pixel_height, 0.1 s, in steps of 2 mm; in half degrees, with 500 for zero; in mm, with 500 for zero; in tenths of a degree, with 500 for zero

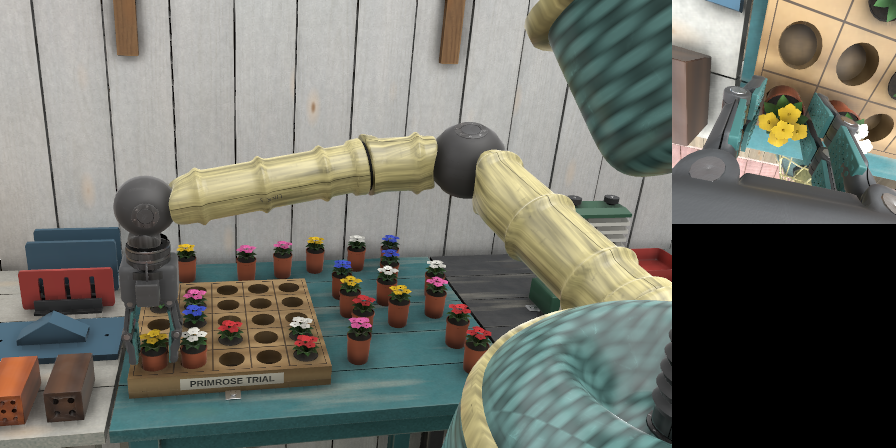R -256 556 861, 0 100 0, 98 0 18, 46. Base. Camera 1475, 2 37 93, 100 -5 0

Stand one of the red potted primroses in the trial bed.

R154326475 B500500500
